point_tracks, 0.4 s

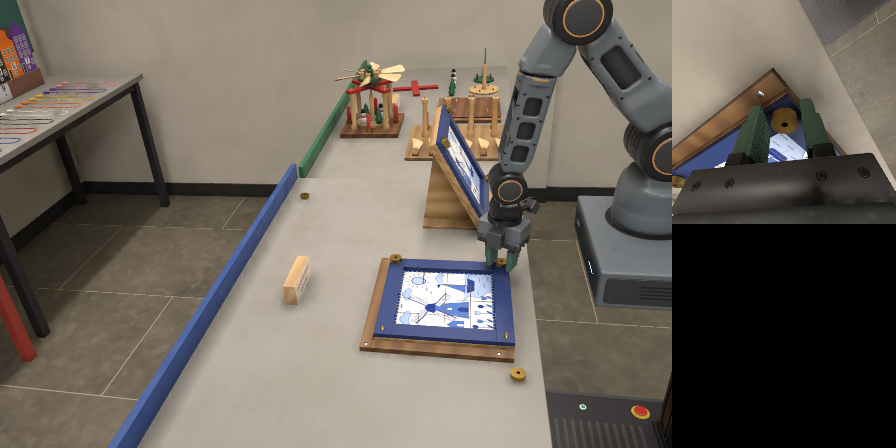R 362 79 1268, 8 86 50, 77 26 -58, 35. Base. Camera 775, -9 -86 -50
0: (504.1, 211.4, 1.208)
1: (489.1, 255.6, 1.284)
2: (512.6, 263.1, 1.252)
base: (0.000, 0.000, 0.000)

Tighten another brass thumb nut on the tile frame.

0: (504.4, 211.4, 1.208)
1: (496.5, 258.0, 1.274)
2: (505.2, 260.7, 1.262)
